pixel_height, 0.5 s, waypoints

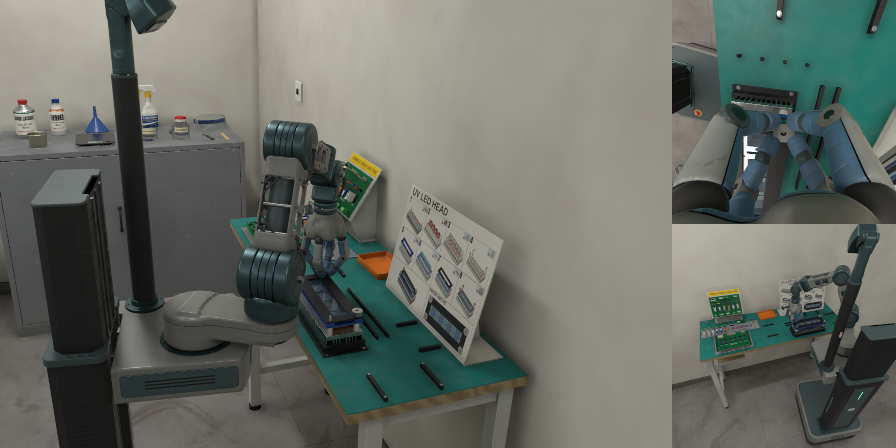R -12 694 1493, 0 100 0, 96 0 -29, 17, tips 0 -18 157, 18 0 157, 0 18 157, -19 0 157. Base. Camera 792, 1 36 93, 100 -3 0

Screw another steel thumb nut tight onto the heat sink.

R323267099500594500485t500520489i472500483m500470481r529500482 B500500500
